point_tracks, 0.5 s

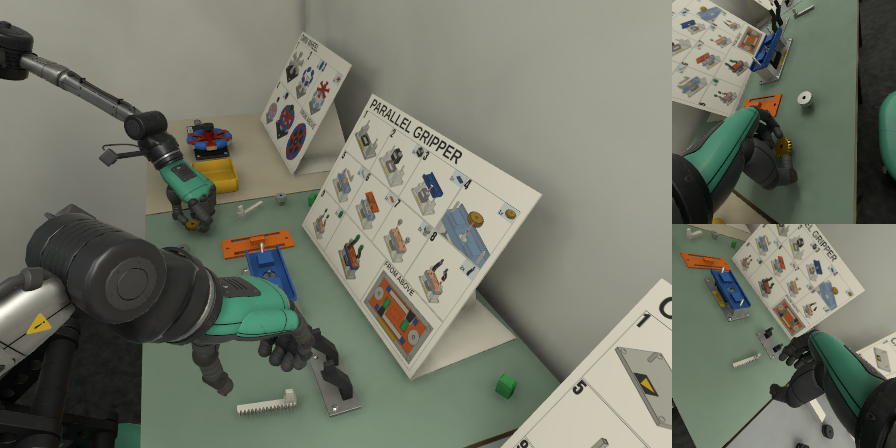R -88 140 446, -2 84 55, 66 -40 64, 40, tips 15 19 124, 21 74 126, 4 74 125, -12 75 122, -28 77 109. L -291 10 917, -1 84 54, -84 -30 46, 16, tips 17 -24 106, 17 -68 107, 6 -43 71, -10 -40 63, -21 -39 57. Base. Camera 1342, 2 -84 -55
0: (234.6, 269.5, 0.380)
1: (222.1, 382.5, 0.427)
2: (269.4, 346.4, 0.465)
3: (0.015, 0.019, 0.124)
4: (0.021, 0.074, 0.126)
5: (0.004, 0.074, 0.125)
6: (-0.012, 0.075, 0.122)
7: (-0.028, 0.077, 0.109)
10: (182.5, 175.2, 0.853)
11: (186.7, 225.4, 0.925)
12: (199.0, 230.8, 0.909)
13: (0.017, -0.024, 0.106)
14: (0.017, -0.068, 0.107)
15: (0.006, -0.043, 0.071)
16: (-0.010, -0.040, 0.063)
17: (-0.021, -0.039, 0.057)
base: (0.000, 0.000, 0.000)

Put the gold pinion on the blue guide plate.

0: (234.5, 269.8, 0.380)
1: (221.7, 383.1, 0.426)
2: (269.7, 346.4, 0.465)
10: (203.5, 162.1, 0.764)
11: (208.8, 220.2, 0.832)
12: (218.0, 223.1, 0.824)
13: (0.018, -0.029, 0.105)
14: (0.018, -0.062, 0.106)
15: (0.006, -0.044, 0.066)
16: (-0.010, -0.040, 0.058)
17: (-0.021, -0.040, 0.054)
